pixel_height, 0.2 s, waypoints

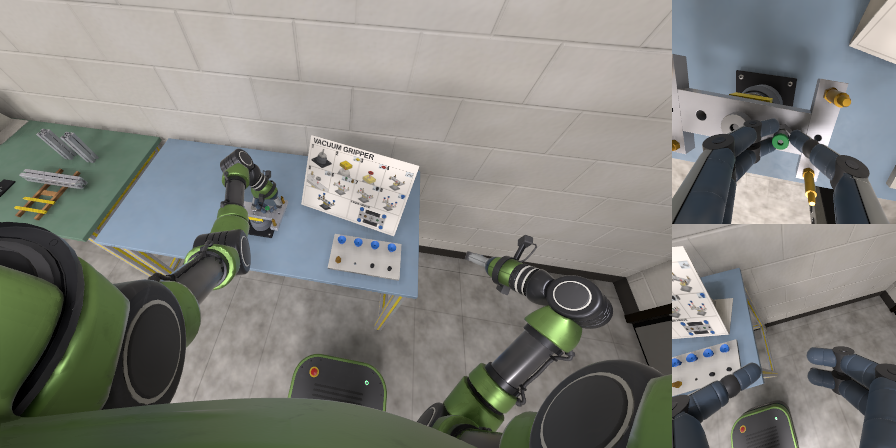R 397 637 277, 23 80 56, 93 -1 -37, 44, tips 0 -31 129, 12 30 131, -12 30 131. L -256 840 580, -10 99 2, 99 10 -13, 11, tips 0 14 145, 12 -13 146, -12 -14 147. Base. Camera 969, 0 85 52, 100 0 0

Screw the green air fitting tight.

R490260332500500500499t500500500i500500500m500500500 L267208129499578499489t500489496i500506498m500508497 B500500500
